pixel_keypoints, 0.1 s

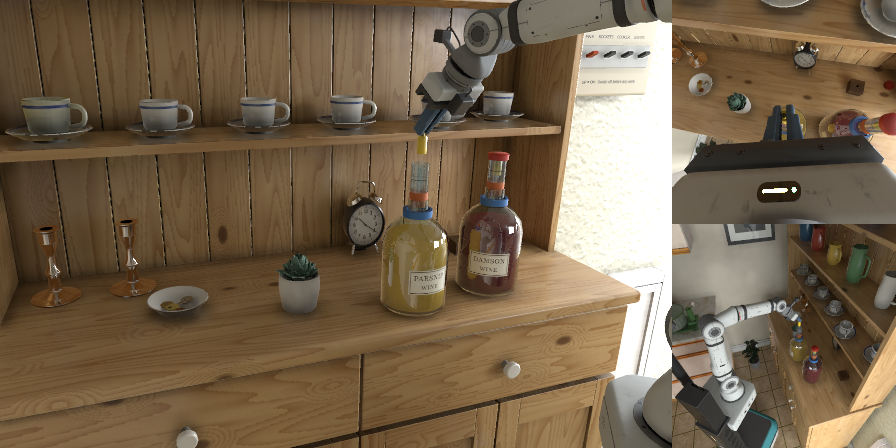R 167 -185 1069, -38 56 74, 82 -17 55, 6. Base. Camera 521, 1 -95 -31

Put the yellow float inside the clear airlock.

R620284501582355502590354499
